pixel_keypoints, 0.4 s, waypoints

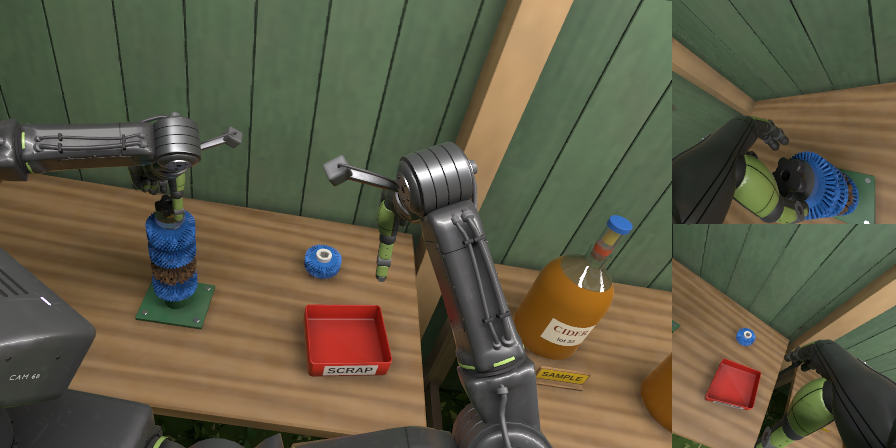R 69 28 730, -16 74 65, 12 -64 76, 96, tips 15 -12 123, 21 106 124, 4 106 125, -13 107 122, -28 104 102. L -311 -42 934, -15 74 66, 58 60 -55, 73, tips 15 -1 124, 24 -89 125, 6 -90 125, -10 -41 62, -21 -39 57. Base. Camera 1674, 15 -74 -66

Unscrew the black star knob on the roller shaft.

R567428499 L325379506339481507321440503t500495501i500501500m501503501r500500502l500500502 B500500500
